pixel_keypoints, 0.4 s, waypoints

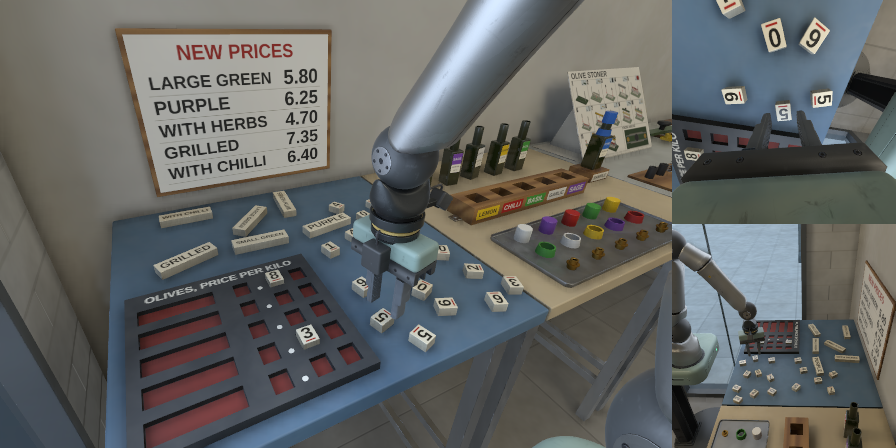R 73 113 534, -3 86 50, 67 39 -63, 36. Base. Camera 413, 2 -86 -50

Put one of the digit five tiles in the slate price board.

R554533527532617523560647525 B500500500
